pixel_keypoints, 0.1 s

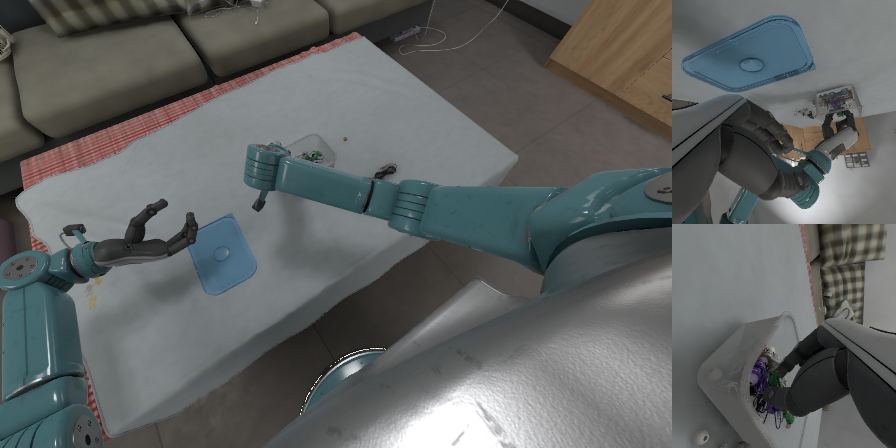R -107 -154 647, 46 6 89, -58 -73 35, 6, tips 17 32 124, 17 61 126, 6 45 62. L -312 -21 478, 63 -77 -4, -62 -47 -63, 36, tips 15 -21 124, 21 -72 125, 4 -72 125. Camera 566, 0 -44 -90

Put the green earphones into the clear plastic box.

R427391507461416507458410503t501505499i500495499m500500500 L303553500323470497355493504t500500500i500500500m500500500
